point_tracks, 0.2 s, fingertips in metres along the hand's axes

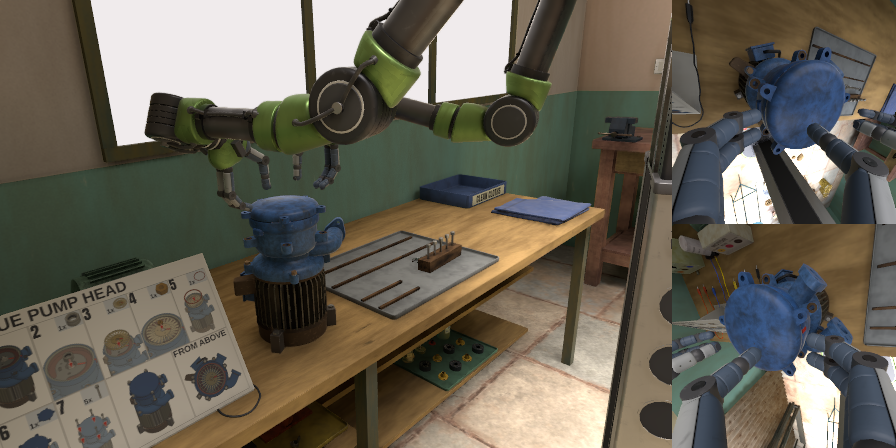R -59 -104 1086, -31 95 0, 71 23 66, 49, tips 0 -34 145, 12 33 146, -12 32 146. L -168 -62 989, 34 73 59, 58 -66 48, 50, tips 0 34 145, 12 -33 147, -12 -33 146. Base. Camera 592, -4 -95 -31
0: (325.1, 126.7, 1.086)
1: (297.2, 172.6, 1.063)
2: (320.1, 181.5, 1.109)
3 thumb: (0.000, -0.034, 0.145)
4 index: (0.012, 0.033, 0.146)
5 middle: (-0.012, 0.032, 0.146)
10: (225.9, 144.6, 0.918)
11: (264.4, 182.2, 1.006)
12: (242.0, 203.6, 0.972)
13 thumb: (0.000, 0.034, 0.145)
14 index: (0.012, -0.033, 0.147)
15 middle: (-0.012, -0.033, 0.146)
base: (0.000, 0.000, 0.000)

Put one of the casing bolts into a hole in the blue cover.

0: (325.0, 123.0, 1.084)
1: (297.4, 169.0, 1.062)
2: (319.8, 177.9, 1.106)
3 thumb: (0.000, -0.032, 0.145)
4 index: (0.012, 0.032, 0.146)
5 middle: (-0.012, 0.031, 0.146)
10: (225.4, 139.8, 0.915)
11: (264.0, 178.0, 1.003)
12: (241.6, 199.2, 0.969)
13 thumb: (0.000, 0.035, 0.146)
